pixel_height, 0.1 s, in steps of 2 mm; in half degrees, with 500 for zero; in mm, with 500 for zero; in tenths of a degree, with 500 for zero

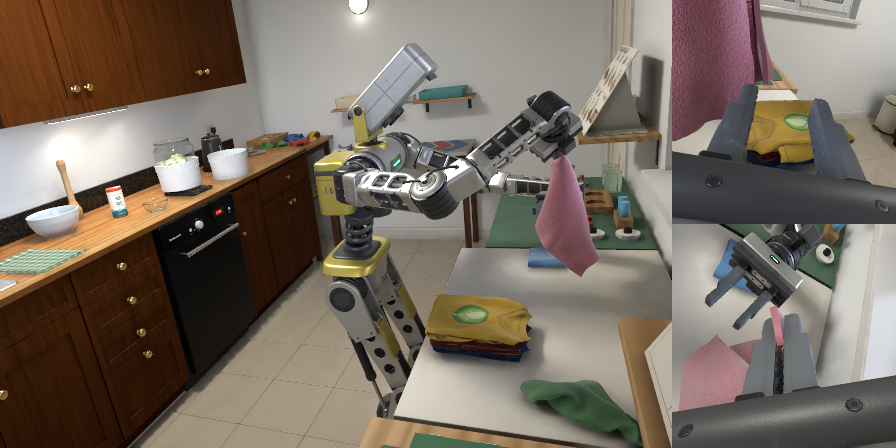R 498 294 1204, 37 63 68, 82 -57 9, 3. L 494 456 1278, -67 -4 -74, -74 7 67, 39. Base. Camera 1501, -4 31 95, 99 14 0

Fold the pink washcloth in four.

R558154604500500500497 L543210523500503498500
